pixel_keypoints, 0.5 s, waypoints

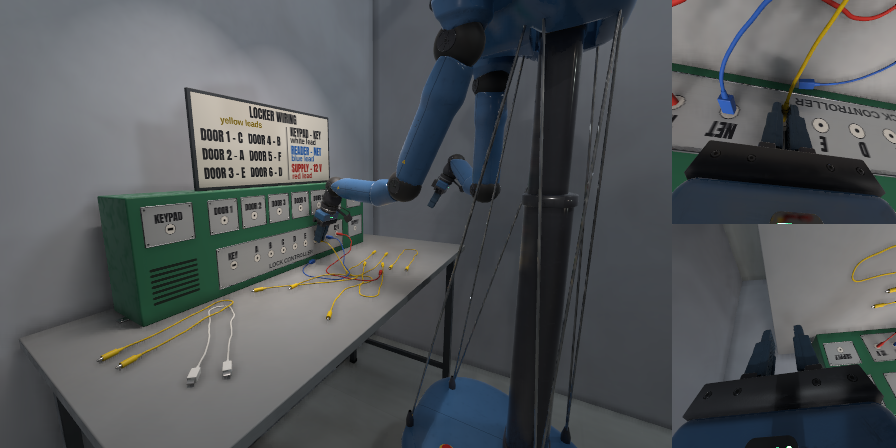R 464 -95 1489, -40 84 36, -45 16 -88, 28. L -67 57 1229, -29 88 38, -58 15 -80, 10. Base. Camera 1157, -2 -99 -17

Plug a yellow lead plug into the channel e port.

R607436500 L491479499479521493486518504 B501500500
